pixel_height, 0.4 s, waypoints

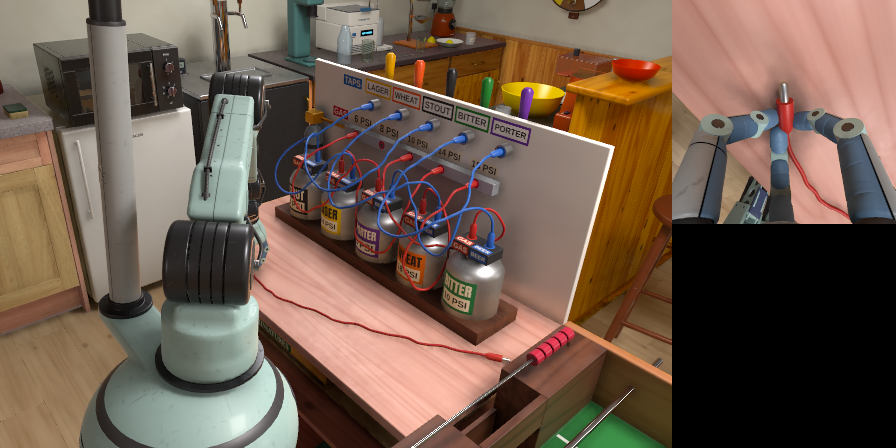R -206 831 1294, 0 99 10, 95 3 -32, 11, tips 0 -14 144, 10 11 144, -12 0 141. Base. Camera 844, 1 47 88, 100 -3 0

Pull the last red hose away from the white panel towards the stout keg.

R232251008514500503489t500509495i488487492m513498495 B500500500
